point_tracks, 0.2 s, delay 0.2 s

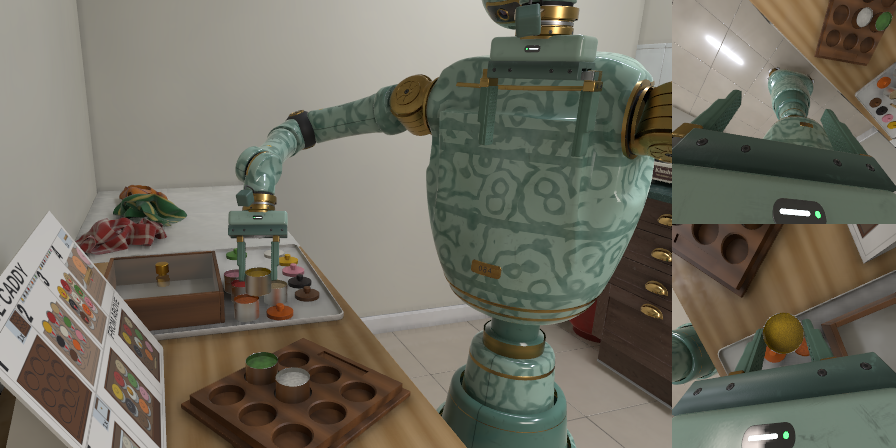R -149 97 1004, 2 99 -17, -100 0 -7, 49. L 240 -103 650, -2 96 28, -70 -22 68, 110. Base. Camera 1296, 2 -96 -27
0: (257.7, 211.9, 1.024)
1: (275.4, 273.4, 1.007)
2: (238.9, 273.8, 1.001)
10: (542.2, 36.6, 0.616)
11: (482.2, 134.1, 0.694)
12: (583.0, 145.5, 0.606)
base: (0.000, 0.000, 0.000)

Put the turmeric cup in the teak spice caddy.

0: (265.5, 226.5, 0.927)
1: (280.8, 295.2, 0.908)
2: (246.3, 295.0, 0.905)
10: (542.4, 36.9, 0.615)
11: (482.3, 134.3, 0.693)
12: (583.2, 145.9, 0.605)
